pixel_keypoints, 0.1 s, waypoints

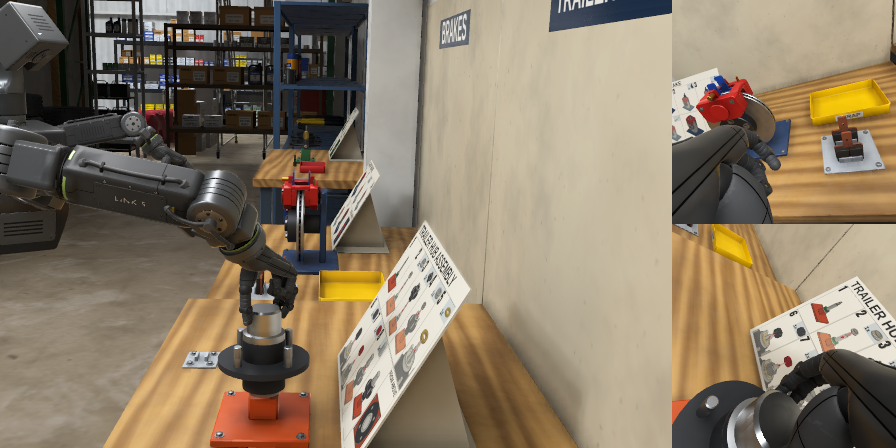R -103 130 1084, -3 97 22, 69 -14 71, 47, tips 13 7 105, 20 66 106, 4 66 106, -9 36 47, -18 35 43. L -432 -107 2019, 14 99 -10, -89 8 -45, 37, tips 12 -5 95, 13 -73 96, 5 -36 62, -9 -34 55, -18 -33 49. Base. Camera 1368, 2 -98 -21

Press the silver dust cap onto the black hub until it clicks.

R429472493408601488449585496t500493499i500509499m500509499r500499502l500500502 L337377500333441501350440499t500499500m500500499l500500500 B500500500
